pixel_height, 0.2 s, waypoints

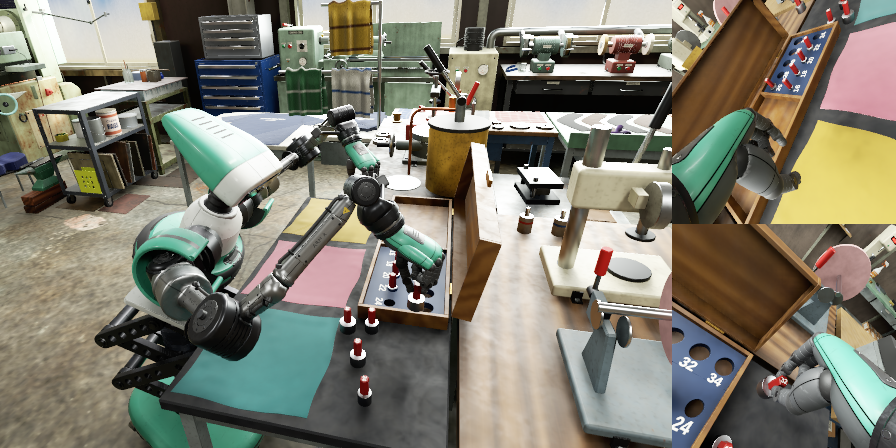R 137 479 635, 0 100 0, 97 0 -24, 2, tips 15 33 124, 17 56 126, 7 44 65, -10 41 58, -22 40 52. L 53 494 1111, -1 100 -1, -59 0 81, 25, tips 15 -19 125, 15 -75 125, 7 -44 74, -10 -40 66, -21 -39 59. Base. Camera 606, -2 47 88, 100 3 0

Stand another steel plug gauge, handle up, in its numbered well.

R422273128500500500498t502518494i503482493m500500499r500500500l500500499 L359191113500500500501t500501500i500500500m500500500r500500500l501500499 B500500500
